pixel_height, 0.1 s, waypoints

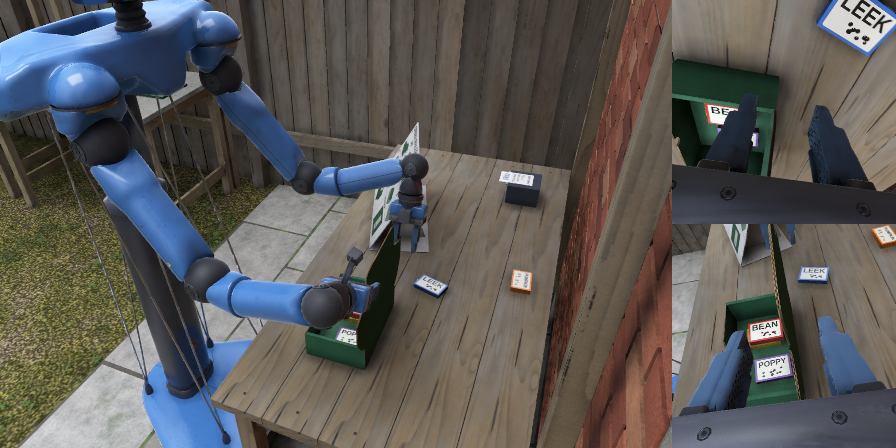R 23 761 860, 33 50 80, 92 0 -38, 56. L 155 897 1178, -12 95 -29, 93 0 -38, 44. Base. Camera 1057, -2 57 82, 100 4 0

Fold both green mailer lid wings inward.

R361285290499500499494 L402247157500500500495 B500500500
